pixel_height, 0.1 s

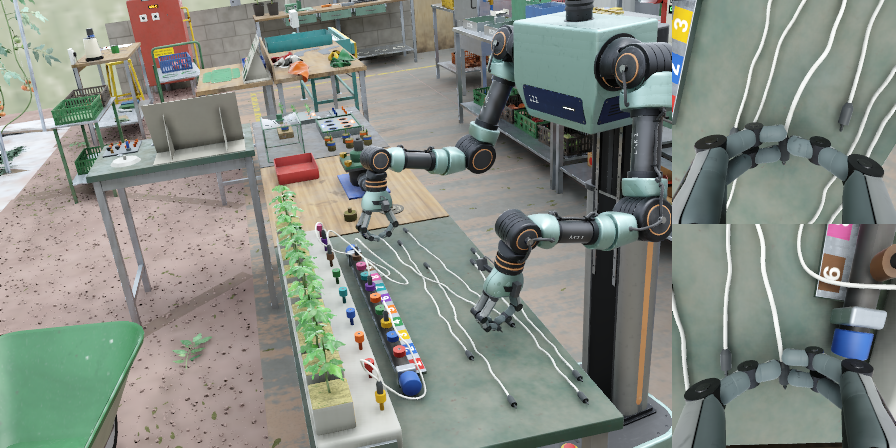R 23 807 1720, -8 99 -15, -93 -12 -33, 2, tips 0 -11 129, 12 6 131, -12 10 130. L 243 805 1219, -22 97 8, 87 16 46, 2, tips 0 11 129, 12 -6 131, -12 -10 130. Base. Camera 843, -5 40 92, 99 12 0

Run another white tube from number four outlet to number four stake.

R376233065477513502498t500520485i500482487m500483489 L476313065517484523498t500481486i500517488m500517490 B500500500
